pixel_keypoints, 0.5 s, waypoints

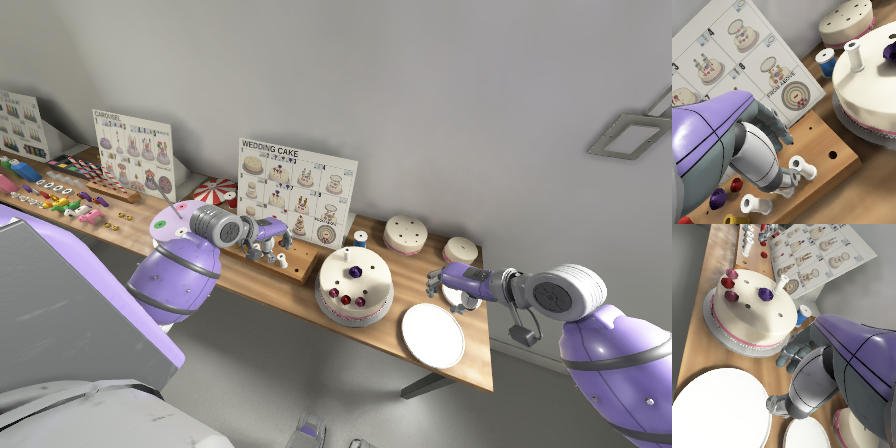R 247 173 513, 0 67 74, -64 -57 51, 38, tips 15 21 124, 24 73 125, 6 73 125, -10 40 66. L -157 74 623, 0 67 74, -53 63 -57, 31, tips 15 -24 125, 24 -70 125, 6 -70 126, -10 -40 66. Base. Head 20 48. Camera 635, 0 -67 -74

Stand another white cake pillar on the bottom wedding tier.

R629572500618628496594596503t500500500i500500500m500500500r500500500 L437509546438560536451538542t500500500i500500500m500501500r500500500 B500500500
